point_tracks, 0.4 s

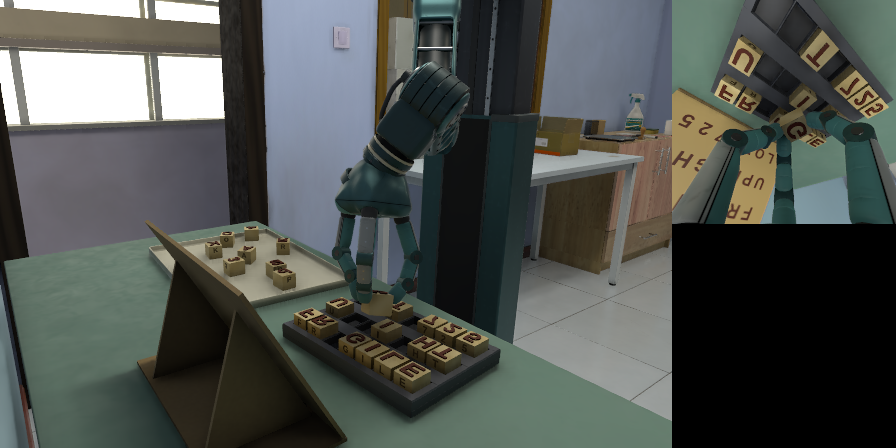R 37 81 619, -9 100 -2, 76 6 -65, 21, tips 0 -9 152, 32 19 153, -8 5 153. Base. Camera 332, 1 -96 -27
0: (374.1, 192.2, 0.621)
1: (352.3, 286.5, 0.633)
2: (378.8, 291.3, 0.606)
3: (0.000, -0.009, 0.152)
4: (0.032, 0.019, 0.153)
5: (-0.008, 0.005, 0.153)
base: (0.000, 0.000, 0.000)

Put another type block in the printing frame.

0: (397.6, 212.0, 0.572)
1: (383.7, 307.9, 0.606)
2: (404.9, 311.1, 0.597)
3: (0.000, -0.006, 0.150)
4: (0.019, 0.011, 0.149)
5: (-0.003, 0.002, 0.150)
